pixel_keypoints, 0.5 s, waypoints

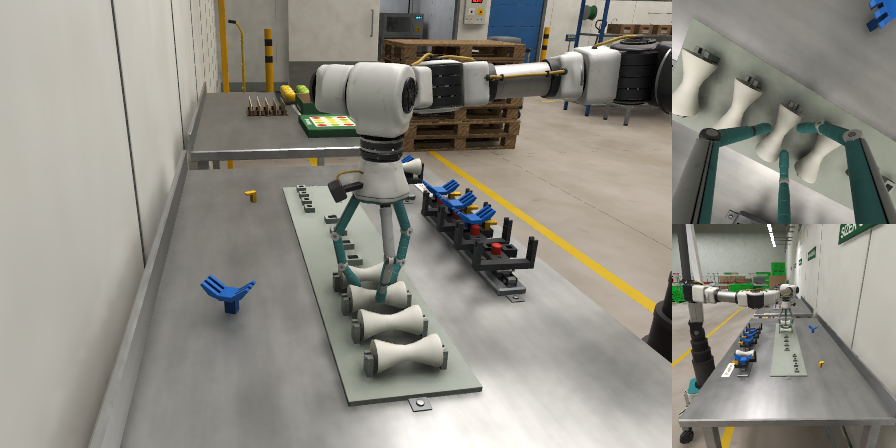R 60 95 831, -1 93 37, -19 -37 91, 44, tips 0 -29 200, 25 15 199, -25 14 200. Base. Camera 438, 2 -93 -37

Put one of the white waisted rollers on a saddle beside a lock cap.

R541490503543612506534584500t500503500i498499500m502499500
